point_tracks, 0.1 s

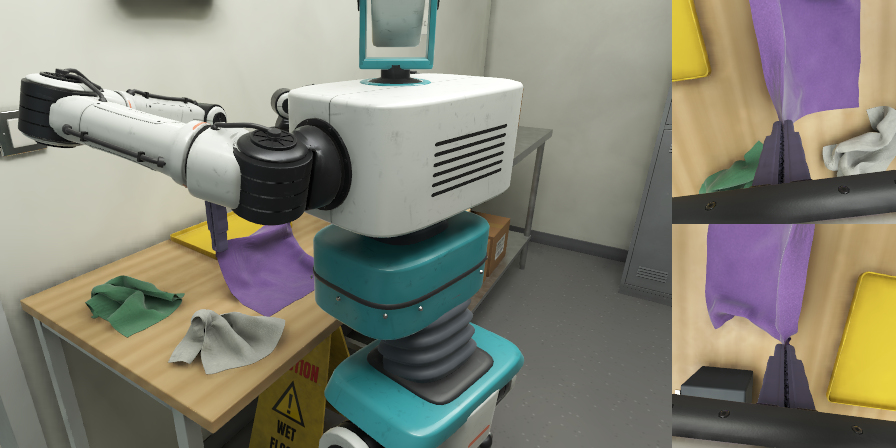R -110 -29 1163, 0 92 39, -80 -24 55, 2. L -243 43 1001, 1 92 39, 79 23 -57, 2. Base. Camera 536, -1 -92 -38
0: (287.8, 163.0, 1.116)
1: (293.0, 211.9, 1.157)
2: (286.3, 209.9, 1.169)
10: (212.9, 189.0, 0.955)
11: (222.4, 244.9, 0.995)
12: (215.4, 242.1, 1.007)
base: (0.000, 0.000, 0.000)

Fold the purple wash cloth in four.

0: (295.1, 162.9, 1.101)
1: (300.0, 212.4, 1.142)
2: (293.7, 210.6, 1.153)
10: (219.2, 188.8, 0.942)
11: (228.3, 245.4, 0.982)
12: (221.9, 243.0, 0.993)
